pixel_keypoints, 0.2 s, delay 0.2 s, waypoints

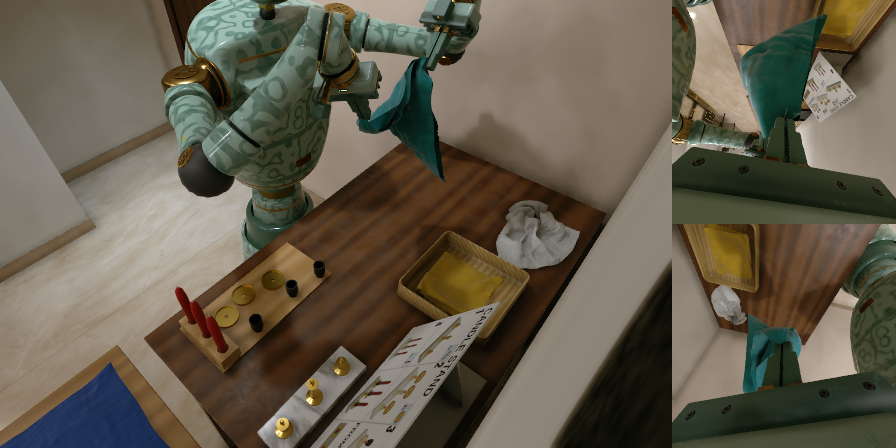R 56 -222 839, 37 34 87, -91 -6 41, 1. L 196 -336 879, -41 91 12, 69 39 -60, 2. Base. Camera 897, -2 -69 -72

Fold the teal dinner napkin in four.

R498343555529383545523381544 L617177500597262498587258502 B500500500
